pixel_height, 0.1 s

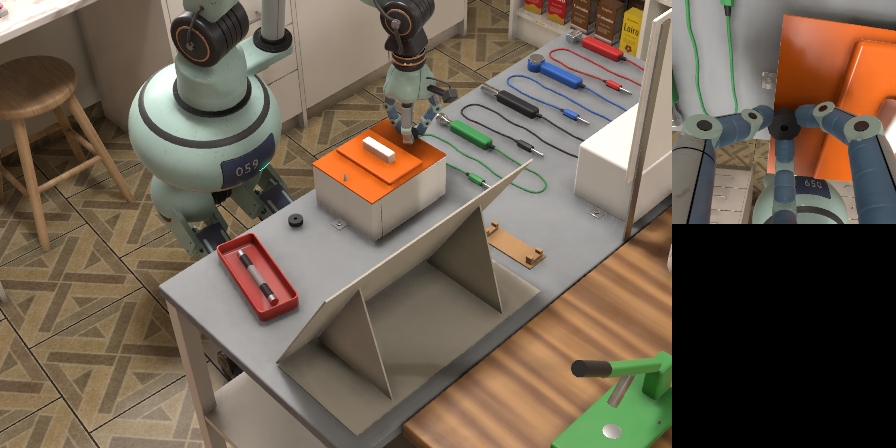R 66 1106 1455, 1 100 -1, -94 1 -33, 21, tips 0 -18 146, 16 10 145, -15 10 145. Base. Camera 1218, -4 67 74, 100 7 0

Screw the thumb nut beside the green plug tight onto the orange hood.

R410130112500554500487t500501499i498499499m501499499 B500500500
